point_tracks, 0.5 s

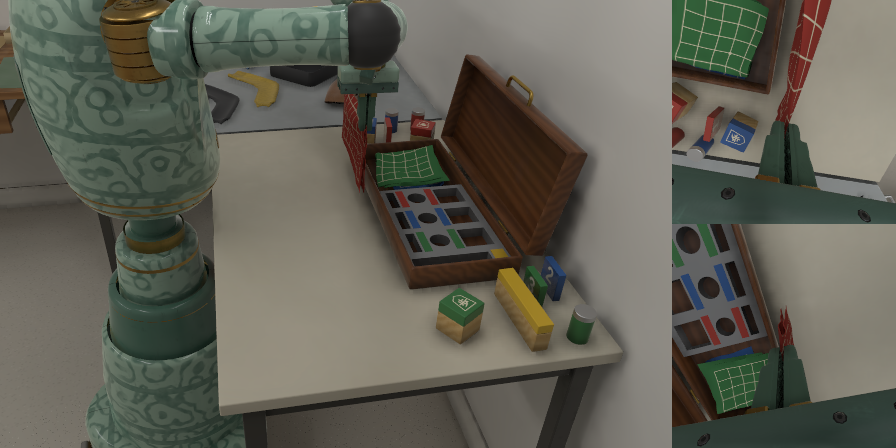R 59 -200 1230, -3 83 56, -99 6 -14, 3. L 25 -322 1409, -2 82 57, -99 7 -13, 3. Base. Camera 1537, 1 -83 -56
0: (367.7, 64.3, 1.162)
1: (370.0, 122.6, 1.231)
2: (358.7, 123.1, 1.228)
10: (347.4, 29.6, 1.341)
11: (341.0, 82.4, 1.407)
12: (350.8, 82.0, 1.410)
base: (0.000, 0.000, 0.000)

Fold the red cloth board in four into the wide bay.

0: (393.3, 78.7, 1.150)
1: (395.0, 136.8, 1.219)
2: (382.2, 137.3, 1.215)
10: (369.2, 42.1, 1.329)
11: (361.4, 94.9, 1.395)
12: (372.5, 94.3, 1.398)
